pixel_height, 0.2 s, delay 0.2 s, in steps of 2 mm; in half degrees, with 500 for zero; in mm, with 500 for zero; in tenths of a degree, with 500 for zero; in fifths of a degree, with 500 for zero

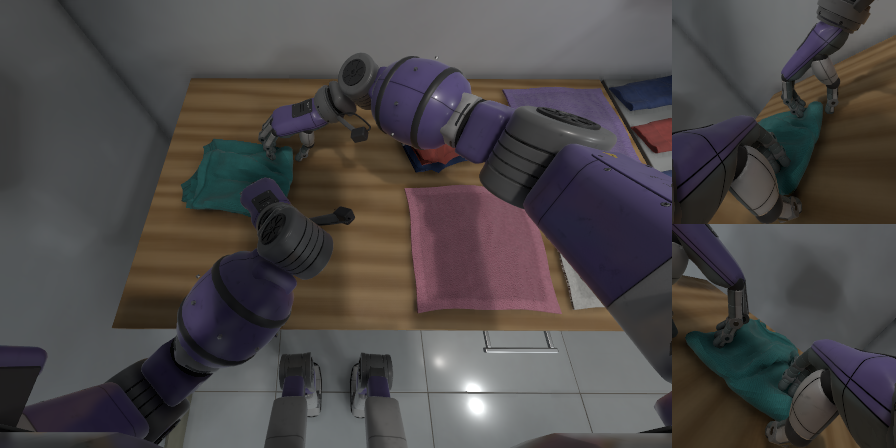R -108 478 379, -29 96 -2, -95 -29 -7, 40, tips 15 19 124, 21 74 125, 4 74 125, -13 75 122. L -118 477 239, -12 98 18, 56 22 -80, 39, tips 14 -20 124, 21 -74 125, 4 -74 126, -13 -74 121. Base. Head 0 66. Camera 1262, 0 91 41, 100 0 0

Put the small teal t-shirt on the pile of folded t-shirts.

R285154391500500500499t500501500i500498500m500498500r500498500 L275212389501500501501t501500500i500499500m500500500r500502500
